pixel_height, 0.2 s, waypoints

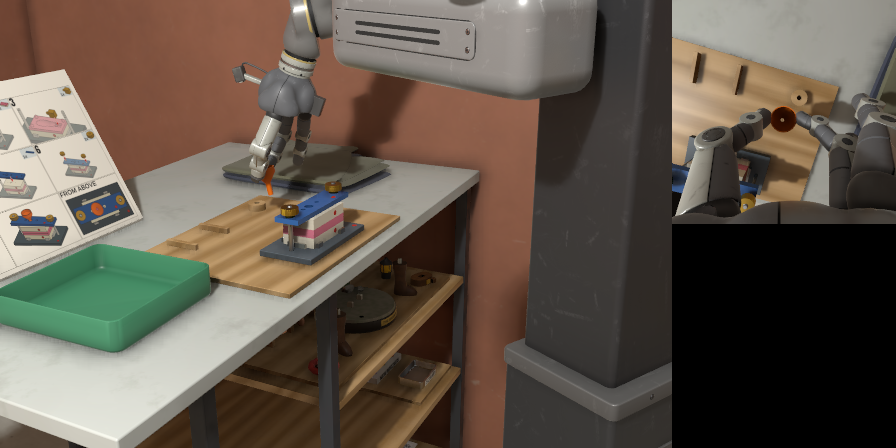R -134 368 1363, -34 94 9, 27 1 96, 30, tips 0 -29 176, 30 97 175, 0 25 178, -30 102 173. Base. Camera 470, -1 33 94, 100 3 0

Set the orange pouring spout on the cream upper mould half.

R274162115493524481485t500510497i500498501m500485495r500495503 B500500500
